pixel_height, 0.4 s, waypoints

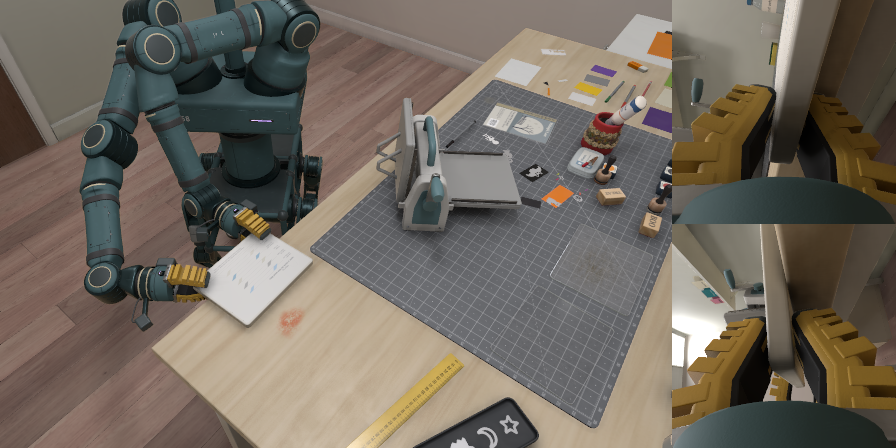R -266 763 552, 100 0 -1, 0 100 0, 10. L -160 763 679, 80 0 -60, 0 100 -1, 10. Camera 769, 0 73 69, 100 0 0

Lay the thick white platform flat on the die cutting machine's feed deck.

R203277025500500500494 L262230025500500500494
